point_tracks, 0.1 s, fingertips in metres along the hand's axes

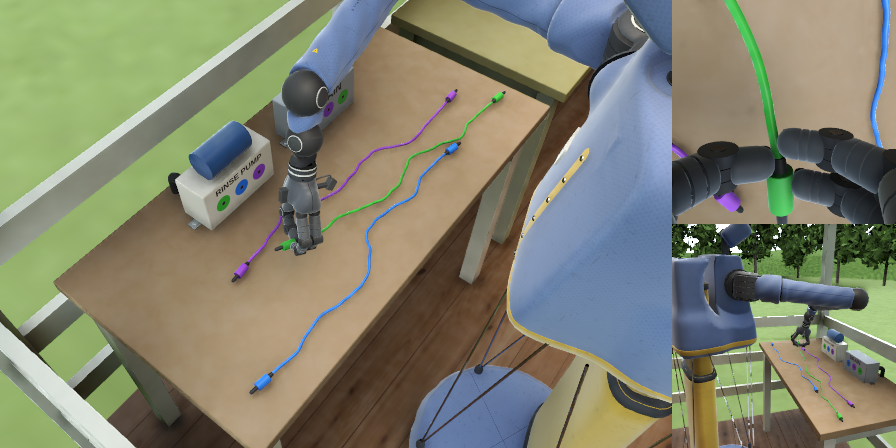R -86 46 1440, -8 84 54, 47 51 -72, 5, tips 0 -17 159, 15 5 160, -15 16 161. Base. Camera 1274, 0 -59 -81
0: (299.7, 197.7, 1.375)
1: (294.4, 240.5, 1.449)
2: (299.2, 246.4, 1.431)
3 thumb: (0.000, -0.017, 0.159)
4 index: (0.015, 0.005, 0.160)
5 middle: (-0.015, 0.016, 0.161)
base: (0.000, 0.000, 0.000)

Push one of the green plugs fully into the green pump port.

0: (295.7, 190.4, 1.380)
1: (289.6, 236.0, 1.445)
2: (292.3, 240.5, 1.429)
3 thumb: (0.000, -0.009, 0.155)
4 index: (0.015, 0.000, 0.157)
5 middle: (-0.015, 0.008, 0.157)
